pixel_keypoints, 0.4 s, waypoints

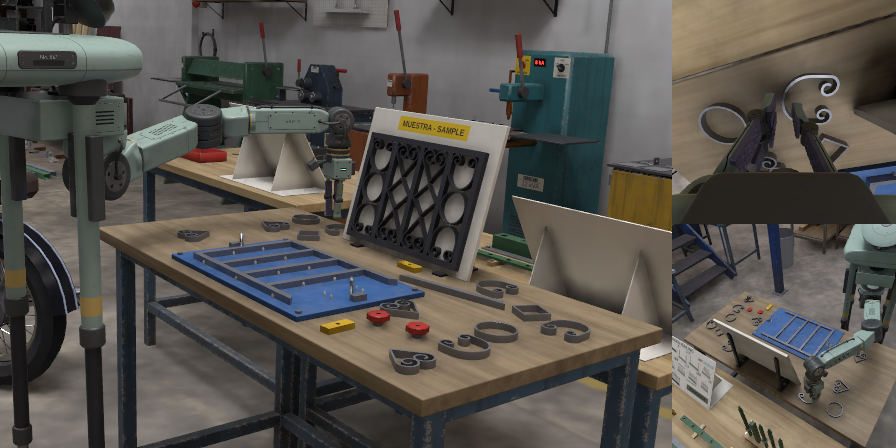R -3 -36 2316, -5 97 22, 37 22 -90, 20. Base. Camera 1359, 4 -98 -22

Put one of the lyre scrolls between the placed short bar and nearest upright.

R499431503495494502500497505
